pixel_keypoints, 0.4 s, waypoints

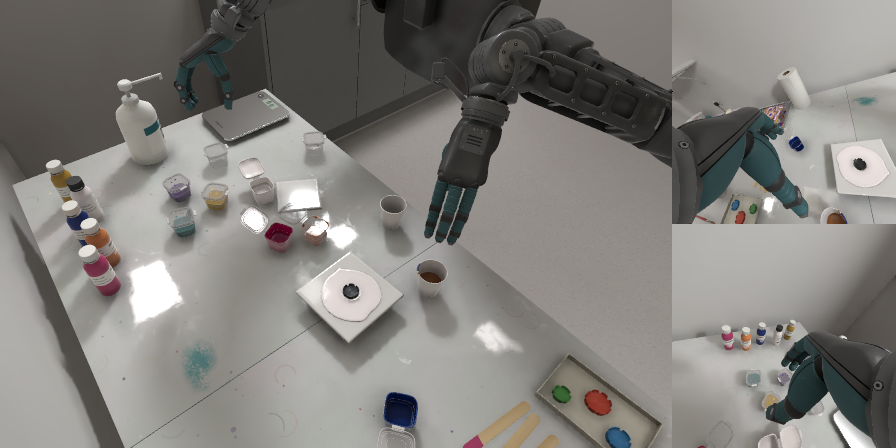R -249 -237 883, 6 86 51, -99 -3 16, 65, tips 15 8 125, 21 87 126, 4 89 125, -12 88 122. L 162 -26 693, -9 70 71, 35 -65 68, 96, tips 15 12 123, 21 -106 124, 4 -106 125, -13 -107 122. Base. Camera 787, 0 -68 -74

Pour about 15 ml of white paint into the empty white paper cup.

R374261601408345586366354571t500499500i500500500m500499500r500500500 L626377500610440500596510500
